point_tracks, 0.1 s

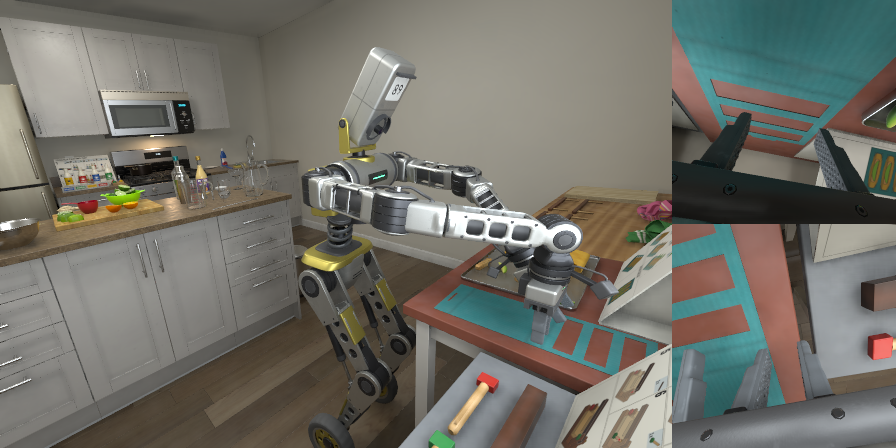R 407 216 625, 6 95 30, -71 25 -66, 28. L 506 190 700, 48 85 -19, 71 -25 66, 66. Base. Camera 468, -6 -95 -29
0: (548.0, 276.9, 0.590)
1: (542.5, 325.5, 0.641)
2: (535.8, 337.1, 0.609)
10: (528.9, 261.0, 0.724)
11: (565.7, 300.1, 0.729)
12: (556.8, 316.8, 0.672)
base: (0.000, 0.000, 0.000)

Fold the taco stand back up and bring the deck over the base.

0: (548.3, 277.2, 0.591)
1: (542.6, 325.7, 0.643)
2: (536.0, 337.2, 0.611)
10: (530.4, 264.5, 0.724)
11: (567.0, 303.5, 0.729)
12: (558.4, 320.5, 0.672)
